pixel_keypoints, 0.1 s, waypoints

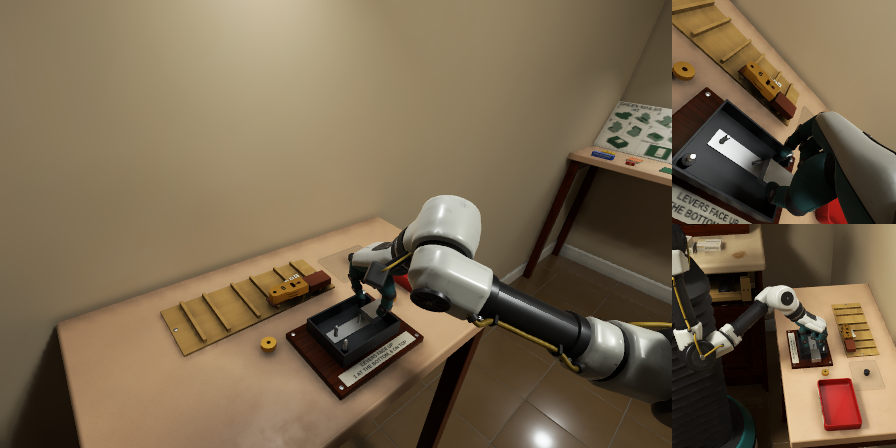R 59 131 594, 1 83 56, -63 -43 64, 21, tips 16 22 124, 16 72 125, 7 44 64, -10 42 57, -22 41 52. Base. Camera 1313, 9 -88 -47

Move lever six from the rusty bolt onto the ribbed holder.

R538518488544615486525592492t500499500i499501500m500499507r500499504l500499504 B500500500
